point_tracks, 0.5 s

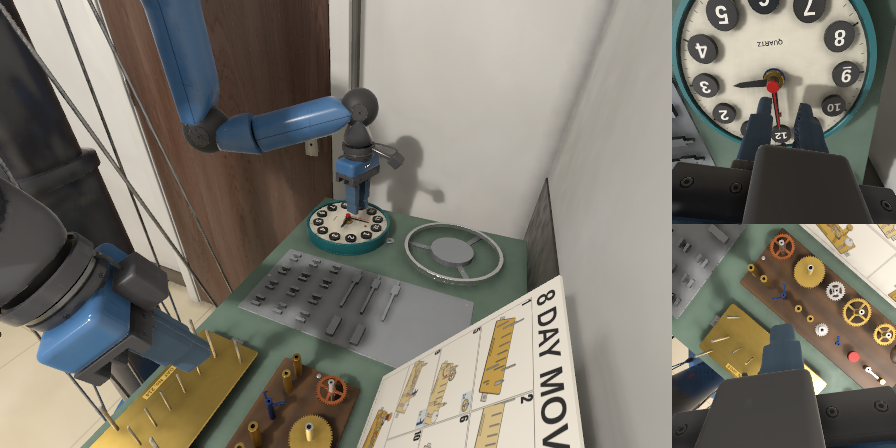R -143 127 331, 43 62 65, 43 50 -75, 0. L 50 -44 789, 2 83 56, 68 -42 61, 24. Base. Camera 477, -2 -83 -56
0: (76.1, 292.4, 0.252)
1: (188.7, 344.3, 0.338)
2: (190.7, 360.4, 0.323)
10: (357.4, 156.2, 0.722)
11: (362.2, 200.7, 0.802)
12: (350.4, 208.0, 0.776)
base: (0.000, 0.000, 0.000)

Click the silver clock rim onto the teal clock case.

0: (77.4, 292.5, 0.252)
1: (189.5, 344.4, 0.338)
2: (191.6, 360.5, 0.323)
10: (393.5, 156.3, 0.719)
11: (398.6, 204.9, 0.784)
12: (379.8, 204.5, 0.787)
